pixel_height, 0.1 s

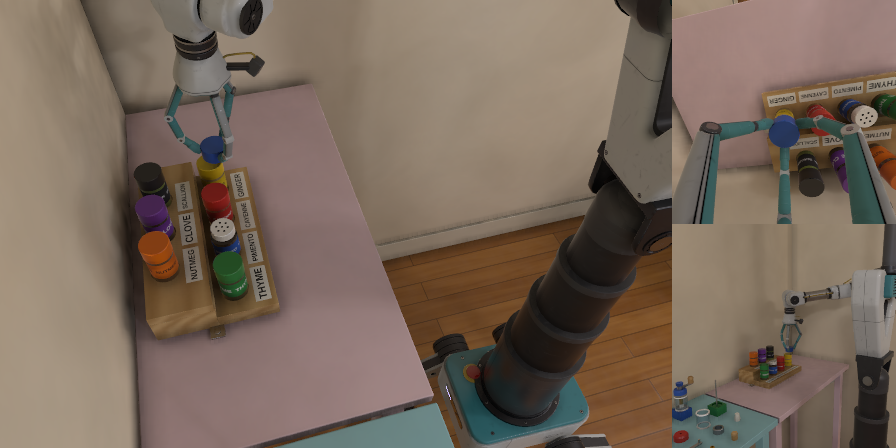R -211 654 686, -6 100 5, -41 2 -91, 38, tips 0 -24 197, 21 13 198, -23 15 199. Base. Camera 796, 0 79 62, 100 0 0

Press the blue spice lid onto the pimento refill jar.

R215175145498490501511t500541483i447469469m554464467 B500500500
